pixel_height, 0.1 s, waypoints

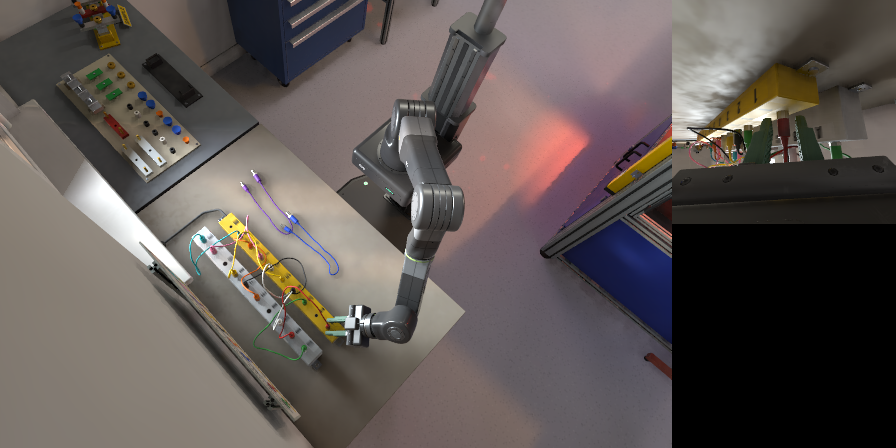R 44 1247 210, -79 61 8, -9 0 -100, 26. Base. Camera 1302, 4 92 40, 100 -5 0

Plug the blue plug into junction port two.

R347322119499500499500 B500500500
